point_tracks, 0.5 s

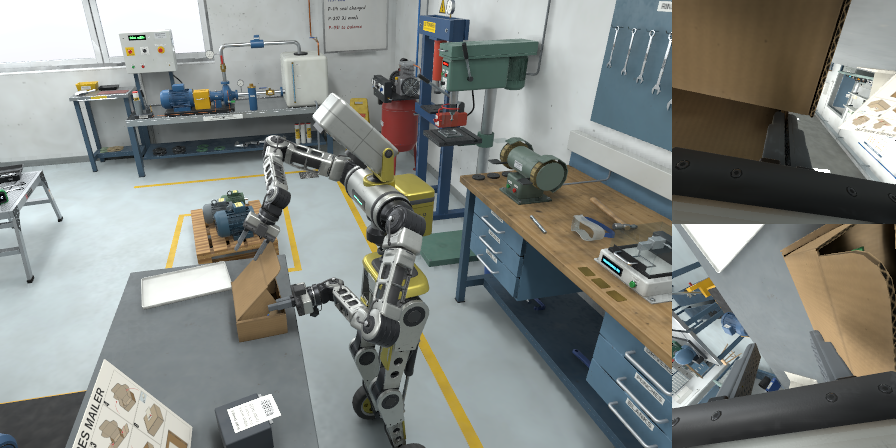R -291 91 1537, -52 84 13, 84 48 24, 58. L -202 258 1478, -96 22 -18, 27 43 -86, 2. Base. Camera 1007, -3 -89 -46
0: (264.3, 219.8, 1.521)
1: (235.2, 245.3, 1.527)
2: (256.5, 256.5, 1.546)
10: (307.8, 295.8, 1.500)
11: (271.3, 307.4, 1.469)
12: (270.2, 303.3, 1.488)
base: (0.000, 0.000, 0.000)

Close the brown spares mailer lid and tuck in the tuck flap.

0: (277.7, 220.5, 1.442)
1: (251.2, 249.9, 1.463)
2: (274.3, 256.4, 1.495)
10: (307.7, 295.9, 1.501)
11: (271.2, 307.4, 1.470)
12: (270.2, 303.6, 1.487)
